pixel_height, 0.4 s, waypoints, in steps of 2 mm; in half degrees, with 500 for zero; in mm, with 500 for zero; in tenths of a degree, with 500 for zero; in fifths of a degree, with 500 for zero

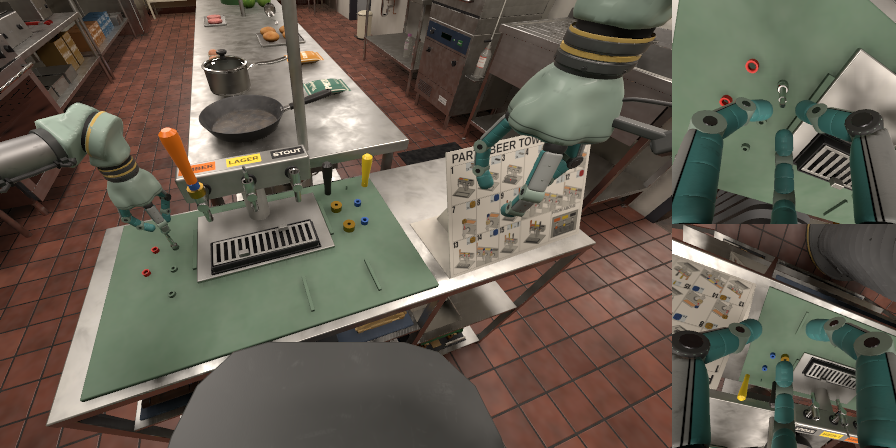R 229 238 271, 0 100 0, -99 0 -17, 45, tips 0 -31 146, 26 16 146, -26 15 146. L -417 480 428, 0 100 0, 20 0 98, 25, tips 0 20 146, 18 -10 146, -17 -10 146. Base. Head 0 48. Camera 1383, 0 74 67, 100 0 0

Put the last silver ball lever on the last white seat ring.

R509190573500500500501t500501500i500500500m500500500 L167237428500500500500t500500500i500500500m500500500 B500500500
